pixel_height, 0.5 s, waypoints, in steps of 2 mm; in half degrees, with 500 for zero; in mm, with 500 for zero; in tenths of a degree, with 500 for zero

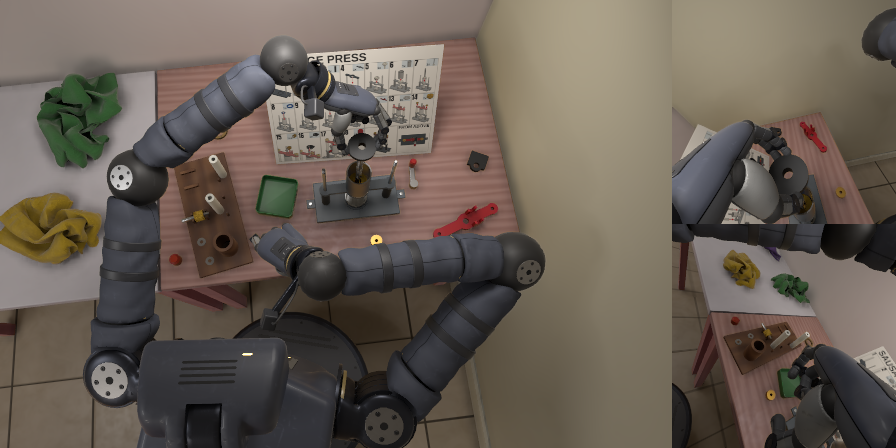R -110 888 170, 1 100 0, -75 0 66, 30, tips 16 16 107, 16 78 108, 6 44 74, -10 40 66, -22 39 59. L 44 798 374, 11 91 -39, -96 -1 -29, 46, tips 15 -17 124, 24 -77 126, 6 -78 125, -10 -43 56, -22 -41 51. Base. Camera 1869, 0 96 27, 100 0 0

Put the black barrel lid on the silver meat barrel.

R279261490t500500500i500499500m500500500r500500500l500500500 L360156510502501496485t501480496i499510499m499511497r500500500l501501501 B500500500
